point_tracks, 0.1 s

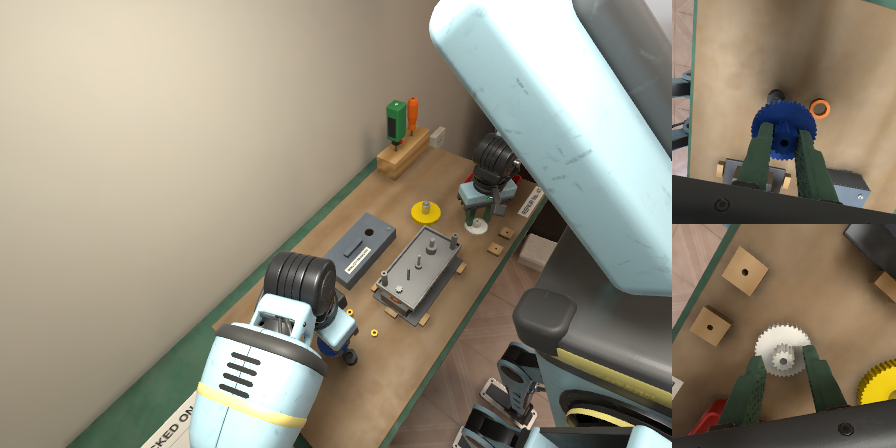R 363 -13 776, 17 61 77, -97 22 5, 35. L -8 198 538, 17 60 78, -73 -45 51, 21. Base. Camera 706, -17 -61 -78
0: (487.1, 184.5, 0.684)
1: (487.9, 215.5, 0.775)
2: (466.4, 220.2, 0.777)
10: (315.7, 308.5, 0.445)
11: (322.0, 327.3, 0.549)
12: (338.9, 342.2, 0.528)
base: (0.000, 0.000, 0.000)

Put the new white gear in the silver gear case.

0: (486.3, 187.6, 0.692)
1: (487.1, 217.9, 0.783)
2: (465.8, 222.5, 0.786)
10: (315.6, 308.4, 0.445)
11: (326.2, 331.0, 0.543)
12: (334.4, 338.2, 0.533)
